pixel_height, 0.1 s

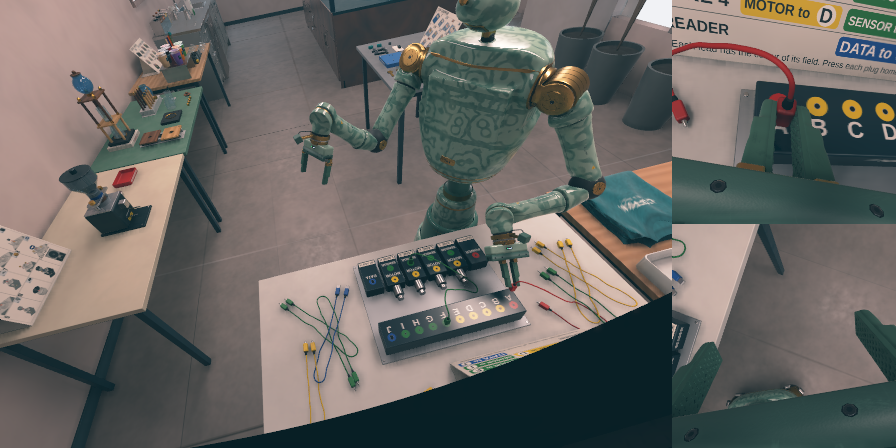R -170 677 883, -30 91 -29, -70 0 72, 110. L 436 868 491, 5 58 -81, -100 0 -7, 14. Base. Camera 985, -9 73 68, 99 13 0

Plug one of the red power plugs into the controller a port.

R313174308 L514289113499500499486 B500500500
